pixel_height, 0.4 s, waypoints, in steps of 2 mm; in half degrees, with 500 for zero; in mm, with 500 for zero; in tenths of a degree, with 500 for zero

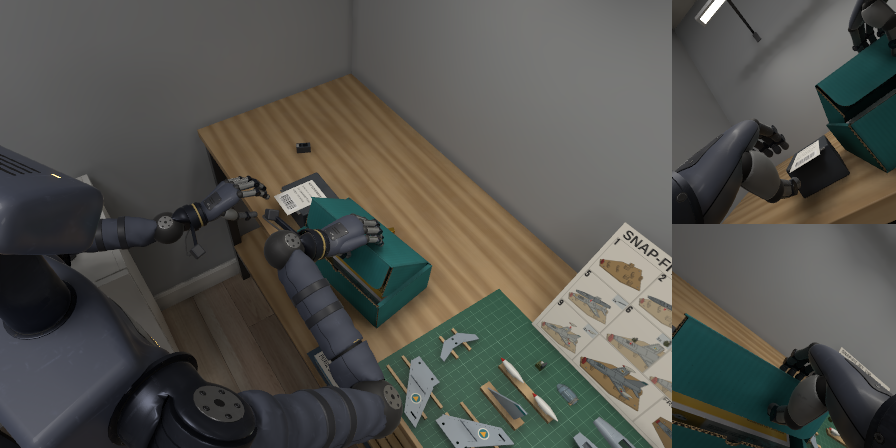R 41 850 661, 37 90 25, 74 -45 50, 50, tips 15 15 124, 21 79 126, 4 80 125, -13 80 121, -28 82 109. L -199 909 829, 67 61 42, -52 79 -33, 45, tips 16 -17 125, 21 -77 126, 4 -78 125, -12 -80 122, -27 -79 109. Base. Camera 1837, -1 76 64, 100 1 0

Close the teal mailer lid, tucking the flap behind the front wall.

R352250483507500491499t502501500m501499500r500500500l500500500 L257203464500500500499t499500500i500501500m500501500r500503500l500500500
